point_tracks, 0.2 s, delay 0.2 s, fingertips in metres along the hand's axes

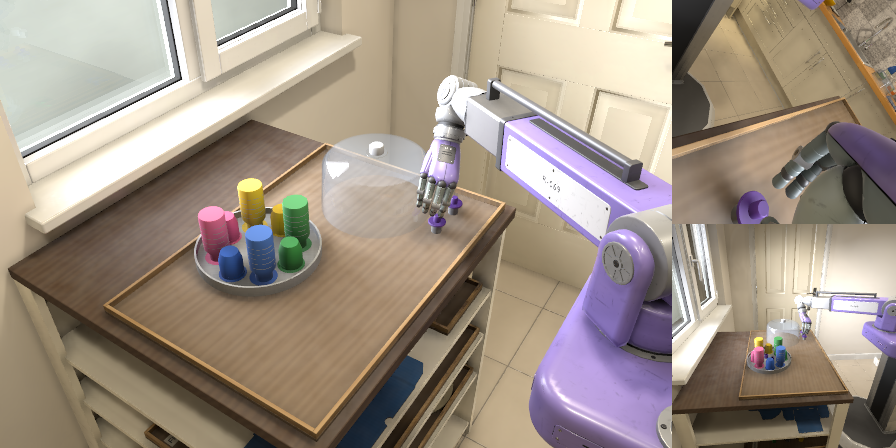R 217 -39 1328, -13 77 63, -18 60 -78, 27, tips 15 27 121, 21 68 123, 4 69 123, -13 69 120, -28 71 107. Base. Camera 856, -3 -79 -61
0: (452.4, 156.8, 1.253)
1: (438.9, 198.1, 1.346)
2: (437.7, 211.0, 1.310)
3 thumb: (0.015, 0.027, 0.121)
4 index: (0.021, 0.068, 0.123)
5 middle: (0.004, 0.069, 0.123)
6 ring: (-0.013, 0.069, 0.120)
7 little: (-0.028, 0.071, 0.107)
base: (0.000, 0.000, 0.000)

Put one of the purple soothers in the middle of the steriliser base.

0: (452.3, 164.8, 1.265)
1: (439.0, 205.3, 1.358)
2: (437.6, 218.2, 1.322)
5 middle: (0.004, 0.068, 0.123)
